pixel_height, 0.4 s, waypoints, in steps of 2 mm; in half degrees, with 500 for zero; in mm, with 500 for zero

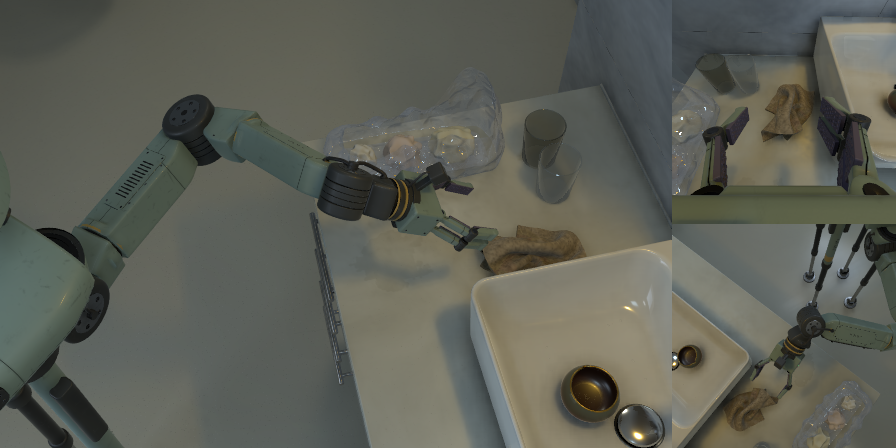R 156 1164 787, 81 55 19, 23 0 -97, 88. Camera 2127, -5 83 55, 100 6 0

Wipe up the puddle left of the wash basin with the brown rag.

R473212482500500500503
